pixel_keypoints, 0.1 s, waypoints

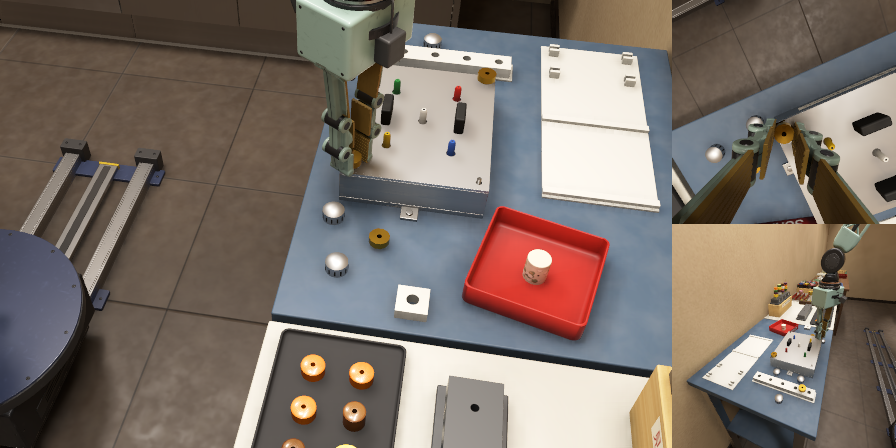R 21 -98 1034, -1 67 74, 66 -55 51, 25. Camera 782, 1 -67 -74

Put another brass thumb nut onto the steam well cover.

R517279500507388511522388489
